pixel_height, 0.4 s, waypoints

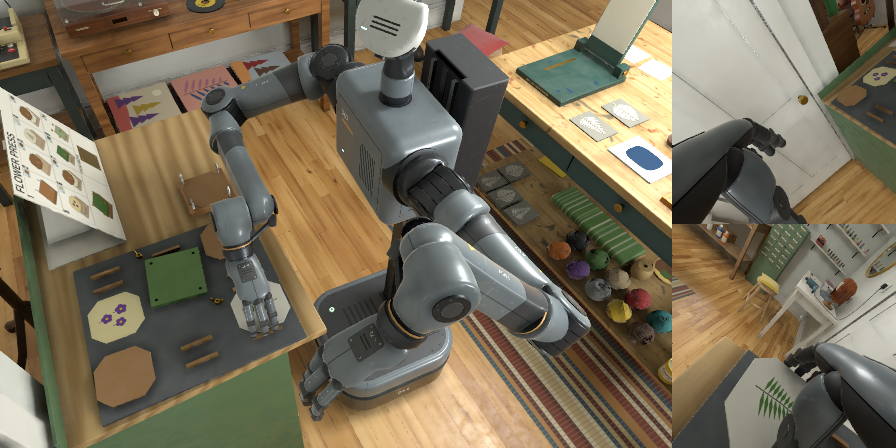R -167 981 549, -5 100 -4, 41 -1 -91, 96, tips 17 -20 118, 30 112 121, 6 112 122, -18 108 120. L 17 679 272, 0 100 0, 92 0 40, 96, tips 17 13 122, 29 -106 123, 6 -107 125, -18 -107 121. Base. Camera 1046, 0 78 62, 100 0 0

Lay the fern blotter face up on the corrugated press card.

R243267094500500500500t500502500i500497502m500497501r500499500 L347373368 B500500500
